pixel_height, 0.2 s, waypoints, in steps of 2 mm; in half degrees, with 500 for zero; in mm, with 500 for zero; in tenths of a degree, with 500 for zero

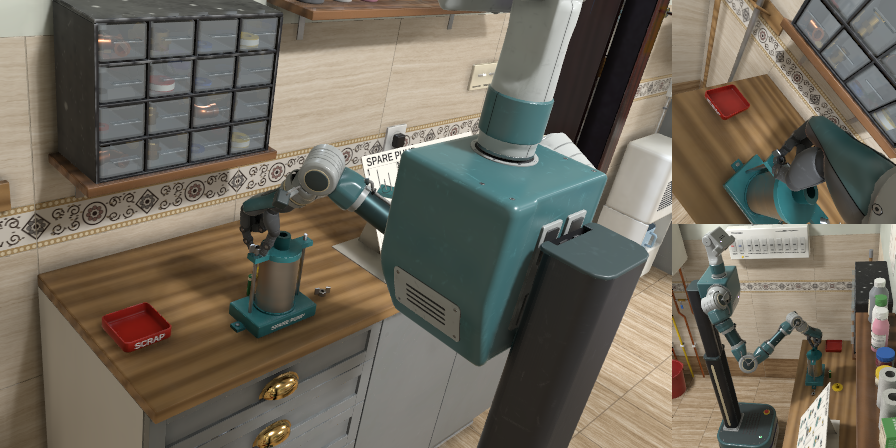R -48 686 1156, 0 100 2, -88 0 47, 4, tips 16 32 124, 16 59 125, 7 44 64, -10 42 57, -22 41 52. Base. Camera 1721, 7 47 88, 99 -15 0

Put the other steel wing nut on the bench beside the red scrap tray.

R256239524500499500496t500513496i501490497m500501499r500500500l500500500 B500500500
